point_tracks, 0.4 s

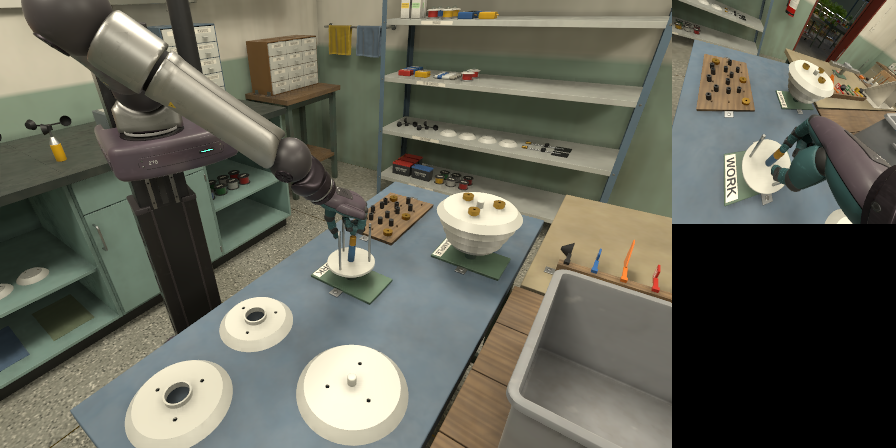R 21 17 824, -2 76 65, 96 -17 22, 11, tips 15 28 125, 15 65 125, 6 44 74, -10 40 66, -22 39 59. Base. Camera 577, -3 -86 -51
0: (346.6, 185.8, 0.745)
1: (337.5, 231.9, 0.820)
2: (351.2, 229.5, 0.827)
3: (0.015, 0.028, 0.125)
4: (0.015, 0.065, 0.125)
5: (0.006, 0.044, 0.074)
6: (-0.010, 0.040, 0.066)
7: (-0.022, 0.039, 0.059)
base: (0.000, 0.000, 0.000)

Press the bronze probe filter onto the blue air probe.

0: (343.8, 186.8, 0.747)
1: (335.0, 232.8, 0.822)
2: (348.9, 230.3, 0.829)
3: (0.016, 0.028, 0.125)
4: (0.015, 0.065, 0.126)
7: (-0.021, 0.039, 0.059)
